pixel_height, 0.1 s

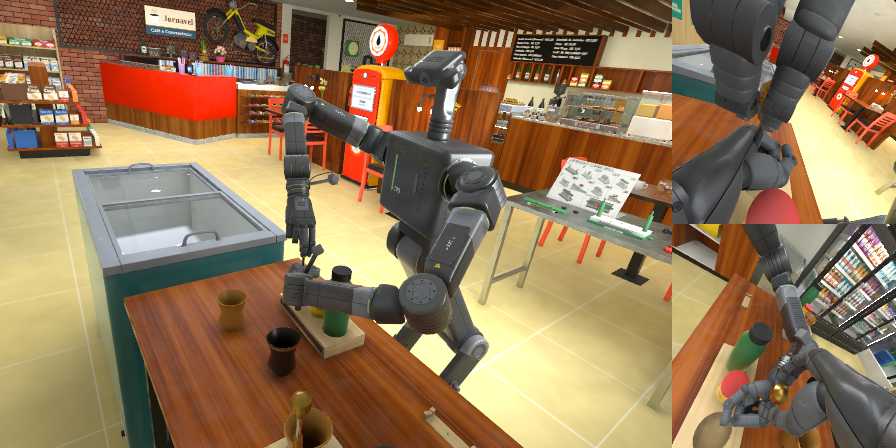R -40 469 942, 0 100 -2, 25 -2 -97, 38, tips 15 20 124, 24 73 125, 7 74 126, -10 40 66, -21 39 60. L 2 584 988, 58 51 63, 72 3 -69, 0, tips 35 -65 102, 21 -42 63, 5 -40 64, -9 -38 59, -25 -37 56. Base. Camera 703, 4 38 92, 100 -10 0

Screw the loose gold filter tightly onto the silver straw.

R303247234501467502501t500499500i500500500m500500500r500500499l500500500 L316280107497500504500t500500500i500500500m500500500r501499500l495498494 B500500500
